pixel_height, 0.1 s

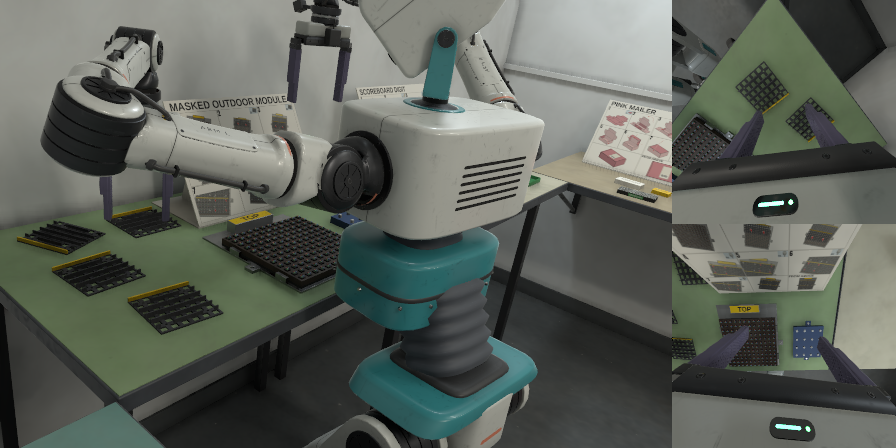R -18 239 1363, 0 100 0, 77 1 64, 128. L -281 377 874, 0 100 1, -97 0 -25, 78. Base. Camera 551, 5 38 92, 99 -13 0

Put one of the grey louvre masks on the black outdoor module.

R326094311501502500500 L139238138499529500472
